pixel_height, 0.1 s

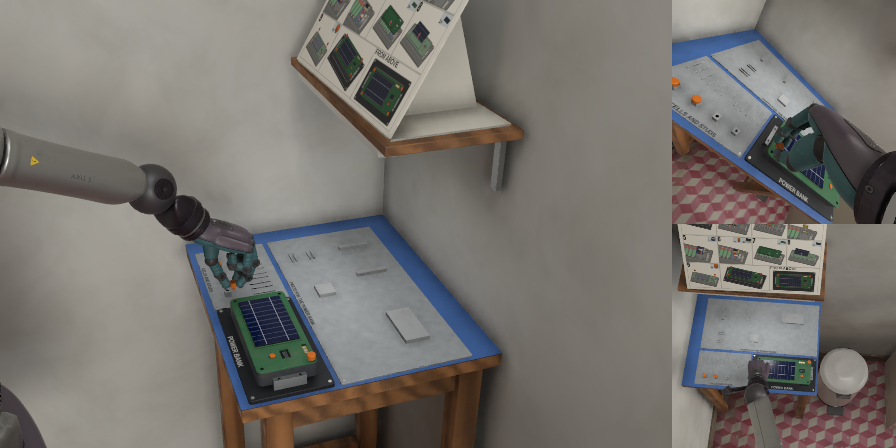R -173 693 1115, 4 100 2, 90 -5 44, 6, tips 15 34 124, 24 55 126, 7 56 126, -10 42 57, -22 41 52. Base. Camera 771, 0 47 89, 100 0 0

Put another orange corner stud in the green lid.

R241300078500491500494t501508497i499496498m499496498r500500500l500500500 B500500500
